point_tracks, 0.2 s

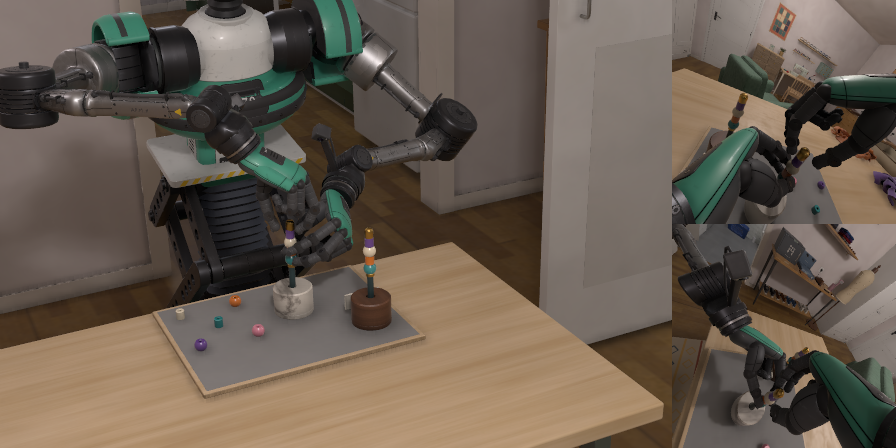R -76 -1 1756, 4 91 41, 99 0 -11, 24, tips 15 27 125, 24 66 125, 6 67 125, -10 41 66, -21 39 60. L -68 44 1780, -74 62 -27, -55 -33 76, 7, tips 14 -35 124, 24 -54 125, 4 -58 125, -10 -43 56, -22 -42 51. Base. Camera 884, -4 -91 -41
0: (281.8, 150.6, 1.706)
1: (272.6, 222.3, 1.758)
2: (300.4, 222.4, 1.753)
3: (0.015, 0.027, 0.125)
4: (0.024, 0.066, 0.125)
5: (0.006, 0.067, 0.125)
6: (-0.010, 0.041, 0.066)
7: (-0.021, 0.039, 0.060)
10: (347.5, 204.3, 1.812)
11: (287.6, 247.8, 1.790)
12: (296.4, 253.6, 1.770)
13: (0.014, -0.035, 0.124)
14: (0.024, -0.054, 0.125)
15: (0.004, -0.058, 0.125)
16: (-0.010, -0.043, 0.056)
17: (-0.022, -0.042, 0.051)
base: (0.000, 0.000, 0.000)

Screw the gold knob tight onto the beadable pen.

0: (283.0, 150.4, 1.707)
1: (277.0, 221.8, 1.759)
2: (298.4, 222.2, 1.754)
3: (0.015, 0.033, 0.124)
4: (0.024, 0.062, 0.125)
5: (0.006, 0.063, 0.125)
10: (347.5, 205.0, 1.812)
11: (288.7, 249.2, 1.788)
12: (295.3, 253.6, 1.772)
13: (0.013, -0.057, 0.114)
14: (0.022, -0.047, 0.122)
15: (0.005, -0.043, 0.118)
